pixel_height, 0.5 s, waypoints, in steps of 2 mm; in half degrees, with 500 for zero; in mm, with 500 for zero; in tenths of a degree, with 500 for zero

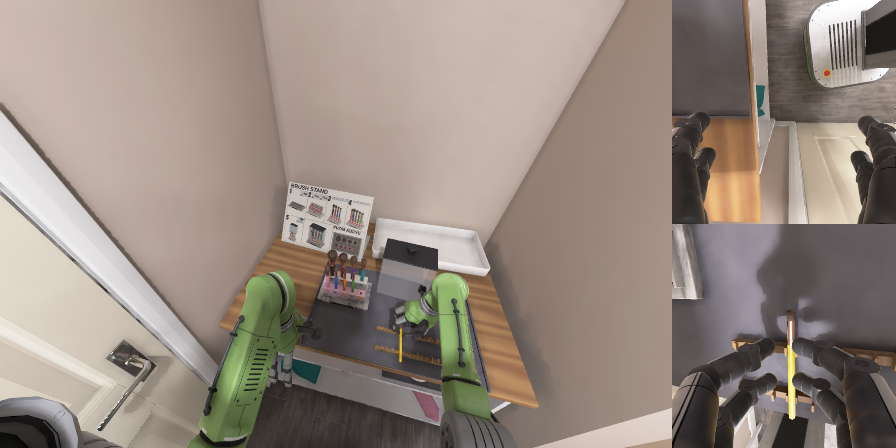R 221 730 365, -29 95 7, 93 30 -22, 14, tips 19 -15 146, 18 15 147, -18 15 146, -18 -15 146. L -111 619 254, 5 100 3, -26 4 -96, 126, tips 18 74 147, 18 -74 147, -18 -74 147, -18 74 147. Base. Camera 1606, 0 62 78, 100 0 0

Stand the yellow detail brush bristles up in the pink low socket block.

R400330425500500500499t500500500i500500500m500499500 L293347493500500500500 B500500500
